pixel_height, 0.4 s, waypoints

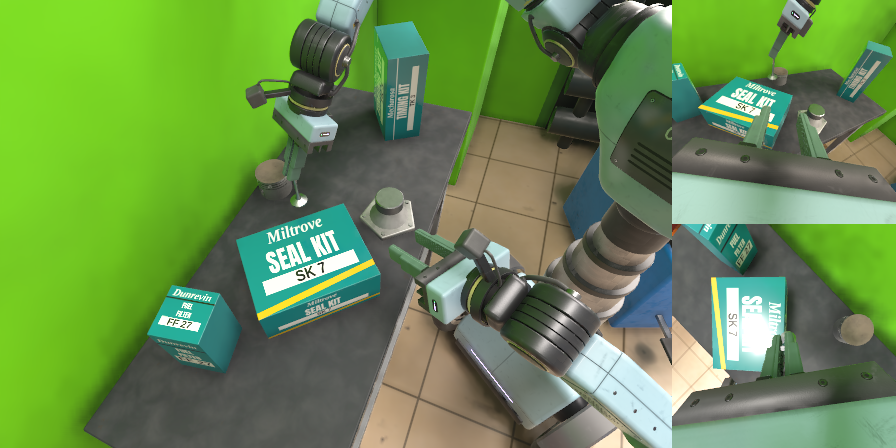R -112 499 495, -33 92 -22, -57 -1 82, 5. L 72 478 315, -55 37 75, 82 7 57, 38. Camera 700, -6 80 60, 100 7 0

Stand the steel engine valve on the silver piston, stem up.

R331183198500492499496 L369223185510508500500
